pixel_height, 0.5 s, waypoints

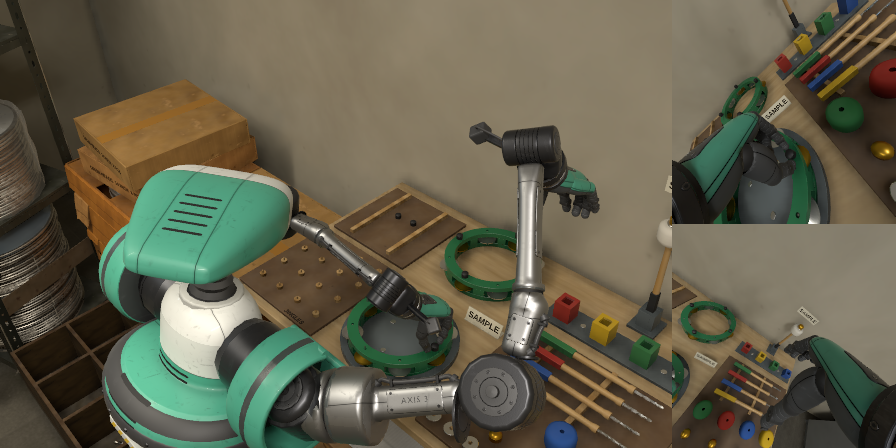R 301 690 896, 0 100 0, 74 0 67, 96, tips 15 -12 123, 21 106 124, 4 106 125, -13 107 122, -28 104 102. L 131 1041 974, 0 100 0, -80 0 -60, 9, tips 15 -30 124, 16 -63 126, 6 -44 67, -10 -42 60, -22 -40 54. Base. Camera 1107, -4 60 80, 100 6 0

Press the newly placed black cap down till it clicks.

R549221417 L433341067500500500505t500503500i500496500m500500504r500500505l500500505 B500500500
